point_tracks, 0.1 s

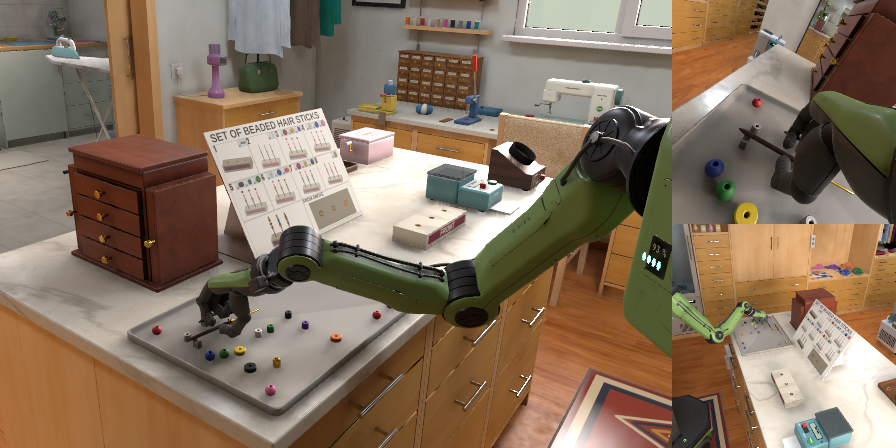R -201 180 1014, -29 90 32, -78 -41 47, 4, tips 18 33 106, 18 61 108, 7 44 74, -10 40 66. Base. Camera 551, 4 -93 -36
0: (232.9, 267.0, 0.976)
1: (221.2, 333.1, 1.008)
2: (211.5, 326.1, 1.019)
3: (0.018, 0.033, 0.106)
4: (0.018, 0.061, 0.108)
5: (0.007, 0.044, 0.074)
6: (-0.010, 0.040, 0.066)
base: (0.000, 0.000, 0.000)

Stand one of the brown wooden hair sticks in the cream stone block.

0: (236.8, 268.0, 0.981)
1: (221.4, 333.9, 1.009)
2: (212.0, 326.5, 1.021)
4: (0.018, 0.060, 0.108)
5: (0.007, 0.044, 0.075)
